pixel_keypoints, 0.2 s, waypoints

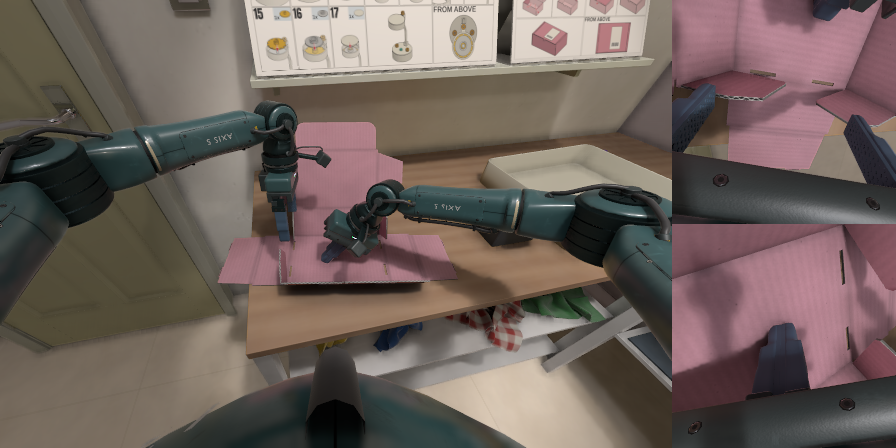R -21 77 587, -56 61 57, -83 -40 -39, 0. L -106 -9 558, 1 84 55, 2 55 -84, 110. Base. Head 0 43. Camera 471, 0 -73 -68

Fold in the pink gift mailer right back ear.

R520506515496554516486549512 L444430485445532476455488477 B500500500
